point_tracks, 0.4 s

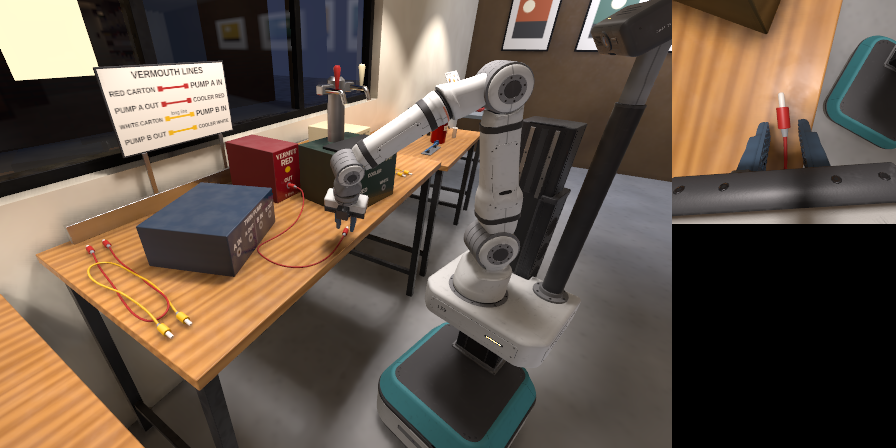R 28 4 942, 0 62 78, 96 22 -18, 30. Base. Camera 507, 0 -87 -49
0: (345.4, 196.4, 0.848)
1: (336.3, 222.7, 0.947)
2: (352.9, 226.4, 0.938)
base: (0.000, 0.000, 0.000)

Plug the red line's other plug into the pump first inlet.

0: (345.7, 196.8, 0.854)
1: (336.3, 223.4, 0.951)
2: (352.7, 227.1, 0.943)
